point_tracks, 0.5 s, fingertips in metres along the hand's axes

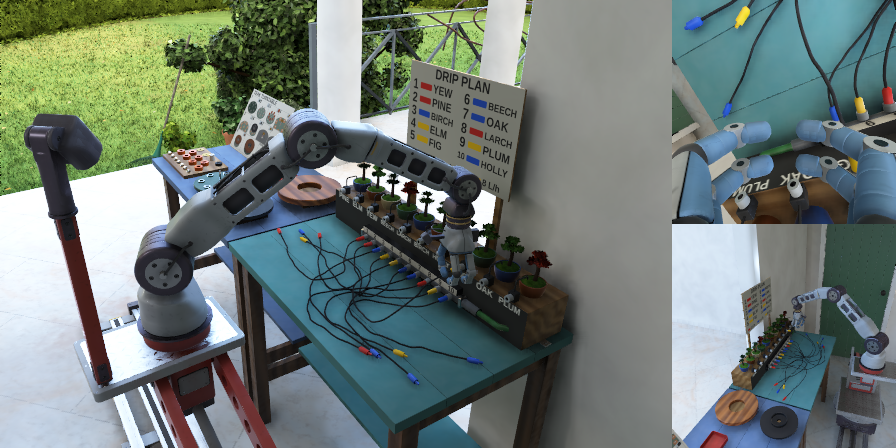R 297 141 1404, 2 93 38, -18 -37 91, 21, tips 18 -19 131, 18 19 131, -18 19 131, -18 -19 131. Base. Camera 915, 0 -89 -46
0: (456.3, 235.1, 1.359)
1: (456.4, 282.7, 1.385)
2: (450.3, 275.2, 1.423)
3 thumb: (0.018, -0.019, 0.131)
4 index: (0.018, 0.019, 0.131)
5 middle: (-0.018, 0.019, 0.131)
6 ring: (-0.018, -0.019, 0.131)
base: (0.000, 0.000, 0.000)

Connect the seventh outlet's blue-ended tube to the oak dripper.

0: (467.7, 271.8, 1.314)
1: (463.0, 321.7, 1.331)
2: (462.4, 314.0, 1.370)
4 index: (0.018, 0.018, 0.131)
6 ring: (-0.018, -0.018, 0.131)
